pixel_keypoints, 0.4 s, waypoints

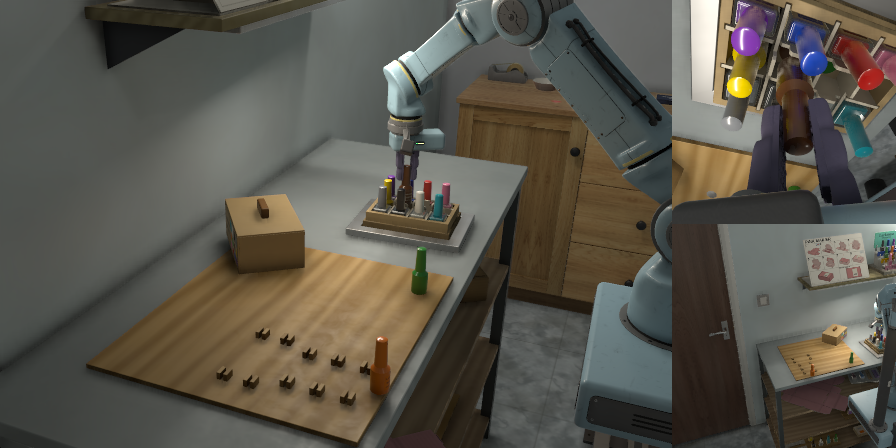R 134 -101 1507, -2 91 41, 98 -6 17, 15. Base. Camera 634, 2 -91 -41

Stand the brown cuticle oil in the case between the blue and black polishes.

R568360509560445509570445507 B500500500
